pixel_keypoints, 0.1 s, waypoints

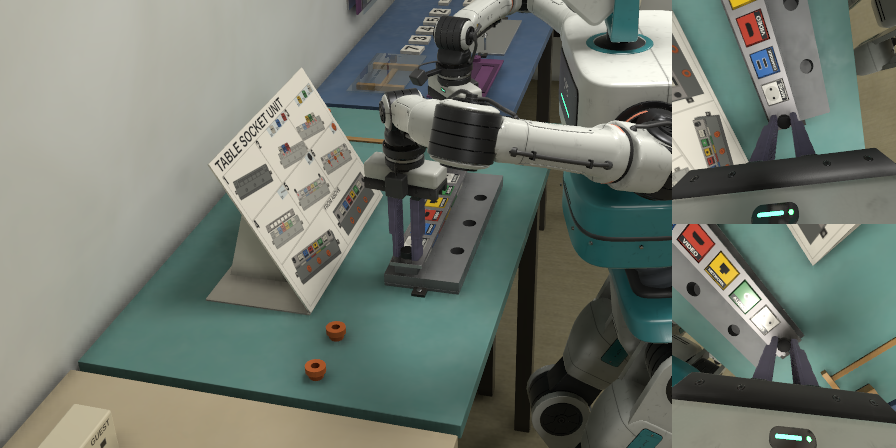R 235 -129 2023, 6 87 49, -40 -43 81, 23. L 122 44 1734, 6 87 50, 88 18 -43, 23. Base. Camera 965, -7 -87 -49

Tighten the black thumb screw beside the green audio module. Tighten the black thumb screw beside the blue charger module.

R616318500617405504615398495 L568444500574541502566534499 B500500500
